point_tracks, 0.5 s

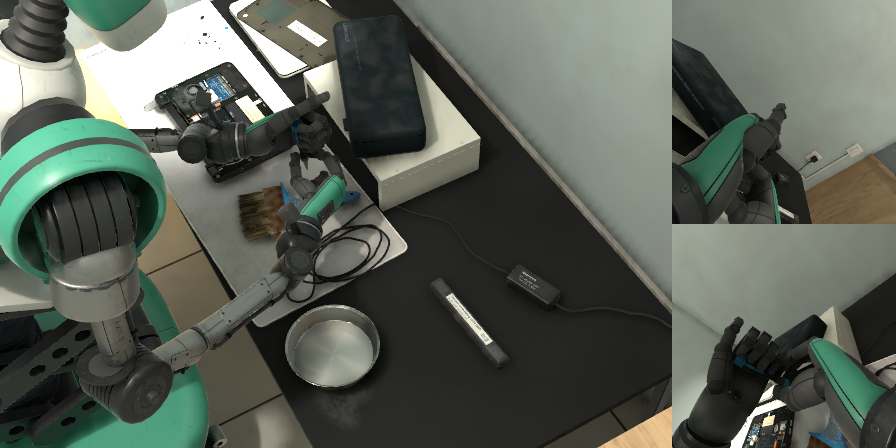R -51 -114 1663, -39 -71 58, 92 -35 18, 11, tips 14 32 124, 24 57 125, 6 59 125, -10 43 56, -22 42 51. L -13 -125 1579, 80 44 -42, -60 67 -43, 0, tips 54 -100 78, 22 -48 66, 5 -49 67, -12 -44 66, -29 -48 66. Camera 1412, -6 -60 -79
0: (332.5, 205.0, 1.594)
1: (295.8, 157.4, 1.661)
2: (312.9, 151.1, 1.666)
3: (0.014, 0.032, 0.124)
4: (0.024, 0.057, 0.125)
5: (0.006, 0.059, 0.125)
6: (-0.010, 0.043, 0.056)
7: (-0.022, 0.042, 0.051)
10: (268.6, 113.8, 1.629)
11: (323.2, 147.7, 1.575)
12: (330.8, 139.6, 1.584)
13: (0.054, -0.100, 0.078)
14: (0.022, -0.048, 0.066)
15: (0.005, -0.049, 0.067)
16: (-0.012, -0.044, 0.066)
17: (-0.029, -0.048, 0.066)

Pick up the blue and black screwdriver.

0: (332.7, 204.9, 1.594)
1: (289.1, 159.9, 1.658)
2: (319.8, 148.5, 1.668)
3: (0.015, 0.023, 0.124)
4: (0.024, 0.077, 0.125)
5: (0.006, 0.070, 0.125)
6: (-0.010, 0.040, 0.063)
7: (-0.022, 0.039, 0.056)
10: (268.4, 114.0, 1.629)
11: (323.1, 147.8, 1.575)
12: (330.7, 139.7, 1.584)
13: (0.055, -0.100, 0.078)
14: (0.022, -0.048, 0.063)
15: (0.005, -0.049, 0.065)
16: (-0.012, -0.045, 0.064)
17: (-0.029, -0.048, 0.064)
